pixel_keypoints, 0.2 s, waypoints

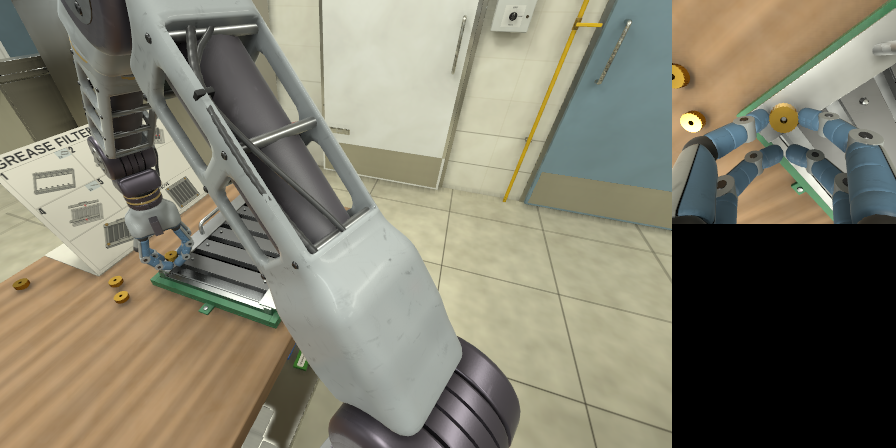R -363 76 674, 0 79 61, 82 -35 45, 25, tips 18 -20 147, 18 21 147, -18 9 142, -18 -9 142. Base. Camera 535, 0 -79 -62

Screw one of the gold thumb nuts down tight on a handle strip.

R321480511331558496349536522t500497500i500503500m500503501r500497501 B500500500
